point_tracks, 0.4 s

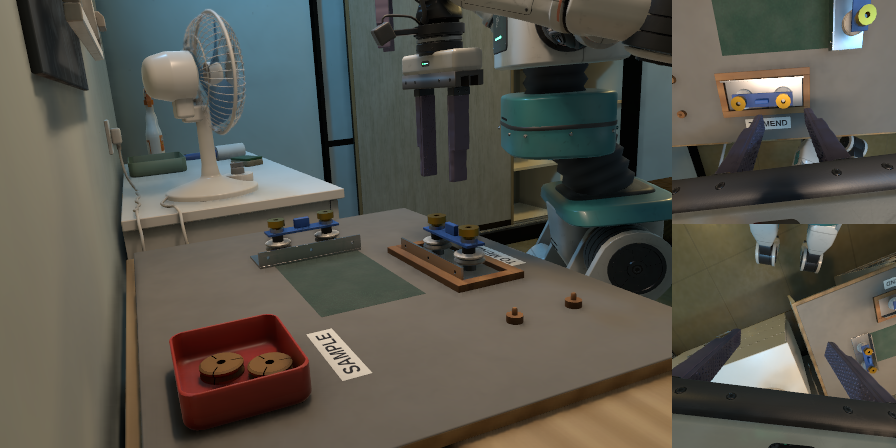R 105 -373 1122, 8 97 24, -16 25 -95, 128. L 157 -79 796, 8 97 24, -42 -19 88, 60. Base. Camera 273, -8 -97 -24
0: (382.1, -19.5, 1.093)
1: (387.9, 45.0, 1.192)
2: (382.9, 40.3, 1.051)
10: (439.5, 85.0, 0.766)
11: (426.1, 166.4, 0.831)
12: (458.9, 172.1, 0.760)
base: (0.000, 0.000, 0.000)

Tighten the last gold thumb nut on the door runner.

0: (382.2, -19.6, 1.093)
1: (387.9, 45.0, 1.192)
2: (382.9, 40.2, 1.051)
10: (453.6, 60.8, 0.767)
11: (429.5, 146.5, 0.814)
12: (484.0, 144.8, 0.778)
